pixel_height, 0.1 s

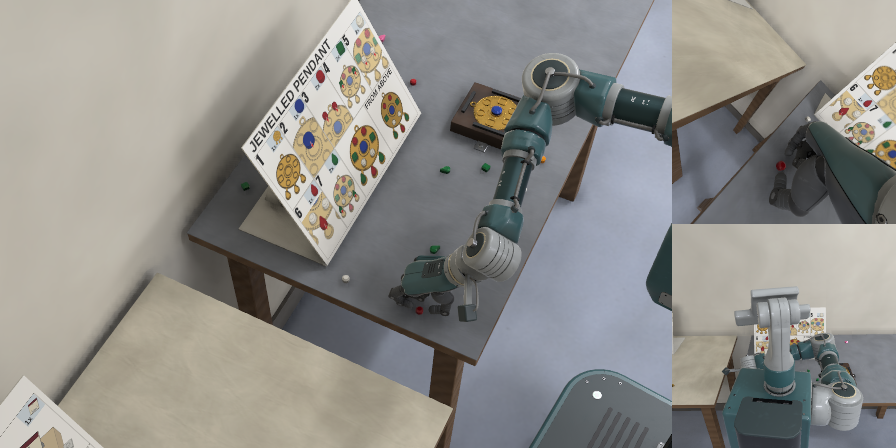R 107 1459 848, 0 100 1, -96 0 26, 15, tips 17 26 107, 17 68 108, 7 43 74, -10 40 66, -22 39 59. Base. Camera 1471, -3 81 58, 100 3 0

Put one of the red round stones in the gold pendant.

R418308006500500500501t500500500i500499500m500500500r500500500l500500500 B500500500
